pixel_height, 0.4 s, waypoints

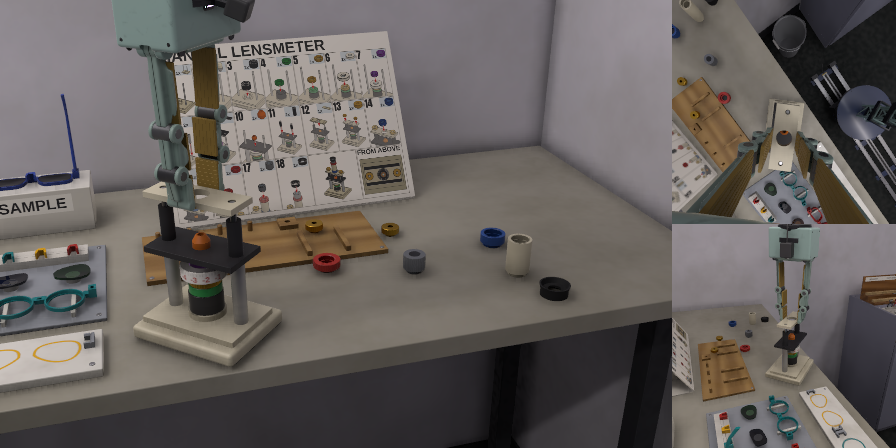R -169 340 856, 0 100 0, -47 0 -88, 43. Base. Camera 547, 0 42 91, 100 1 0

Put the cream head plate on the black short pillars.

R194183202500500500491 B500500500
